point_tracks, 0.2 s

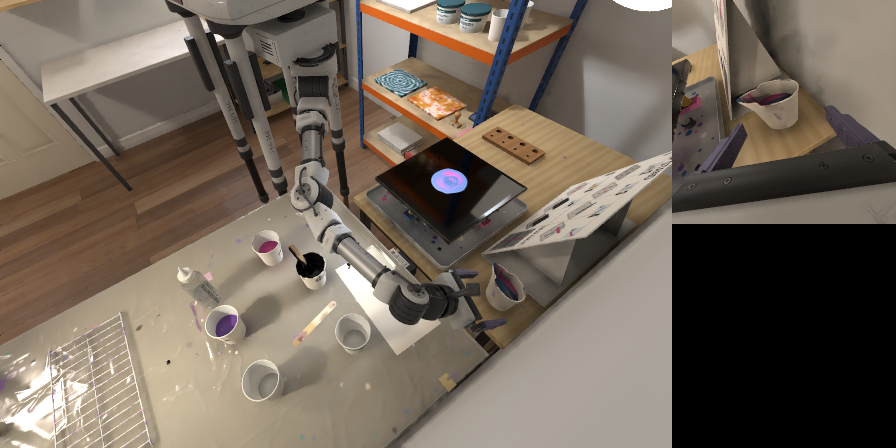R 344 169 703, 89 6 45, 25 77 -59, 110. Base. Camera 774, -9 -60 -79
0: (446.1, 299.2, 0.649)
1: (469.7, 272.1, 0.741)
2: (500.0, 323.5, 0.664)
base: (0.000, 0.000, 0.000)

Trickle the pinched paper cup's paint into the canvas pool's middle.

0: (451.1, 296.8, 0.663)
1: (472.7, 270.3, 0.757)
2: (503.8, 319.9, 0.679)
